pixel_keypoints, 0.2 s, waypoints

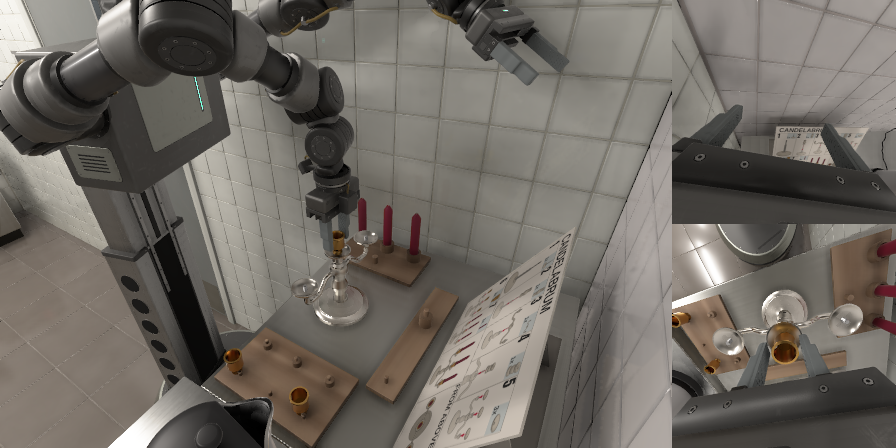R 0 29 773, 5 84 54, 60 -46 65, 42. L 323 -242 590, 61 75 -24, -72 40 -57, 110. Camera 1507, -5 -84 -54

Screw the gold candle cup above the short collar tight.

R496441499496524517502516483 L651195500
